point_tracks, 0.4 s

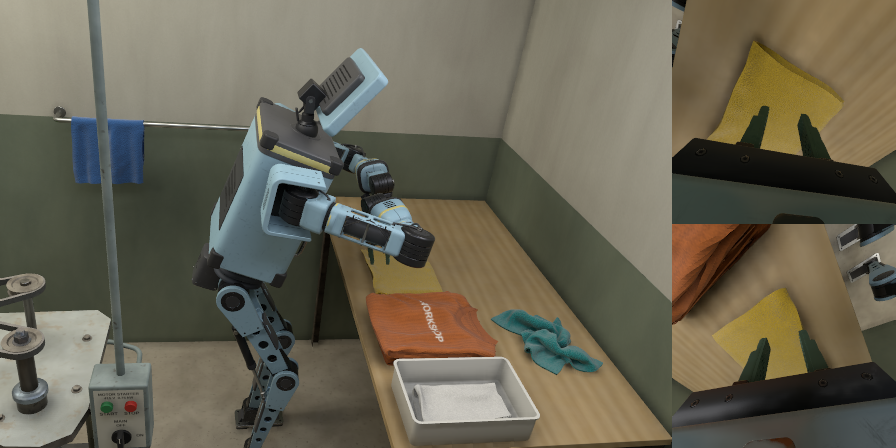R 146 121 2076, 12 85 51, -98 1 21, 41. L 178 42 2234, 12 86 49, 86 -34 39, 42. Base. Camera 1981, 11 -87 -47
0: (376.0, 228.6, 2.015)
1: (388.1, 259.3, 2.069)
2: (369.9, 259.2, 2.083)
10: (382.1, 205.4, 2.174)
11: (391.7, 231.8, 2.246)
12: (377.6, 237.7, 2.222)
base: (0.000, 0.000, 0.000)

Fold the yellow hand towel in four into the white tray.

0: (382.4, 225.0, 2.027)
1: (390.4, 257.8, 2.078)
2: (372.2, 253.3, 2.101)
10: (405.7, 204.9, 2.181)
11: (410.5, 232.0, 2.255)
12: (399.0, 238.4, 2.214)
